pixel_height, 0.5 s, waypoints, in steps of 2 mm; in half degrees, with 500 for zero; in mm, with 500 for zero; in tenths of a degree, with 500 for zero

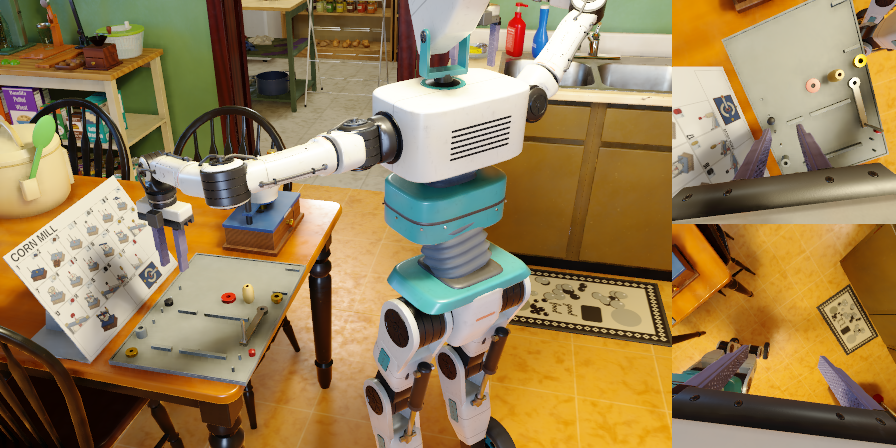R 383 517 1841, 0 100 0, 86 0 51, 128. L -416 831 1308, 0 100 1, 89 0 -45, 46. Base. Camera 1732, -1 49 87, 100 3 0

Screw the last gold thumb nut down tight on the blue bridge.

R472065608500500500500 L129332412499438501500 B500500500
